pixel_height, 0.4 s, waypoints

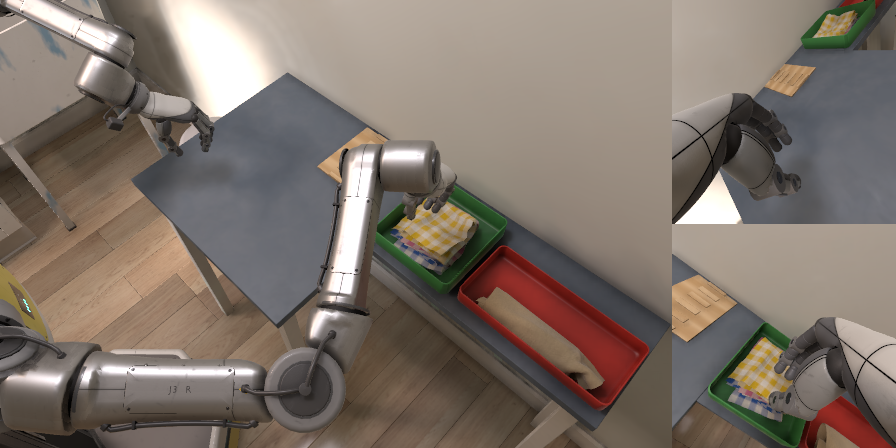R 97 799 574, -14 99 -5, 65 13 75, 24, tips 15 31 134, 25 71 135, 6 71 135, -11 71 131. L -380 831 783, 2 100 -7, -95 0 -31, 40, tips 14 -23 135, 25 -79 135, 6 -79 135, -11 -80 131. Base. Camera 968, -6 83 56, 100 7 0

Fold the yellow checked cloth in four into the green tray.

R408211176501504497507t499496500i500504500m500504500r500504500 L190147138500500500499t500500500i500501499m500500500r500500500 B500500500
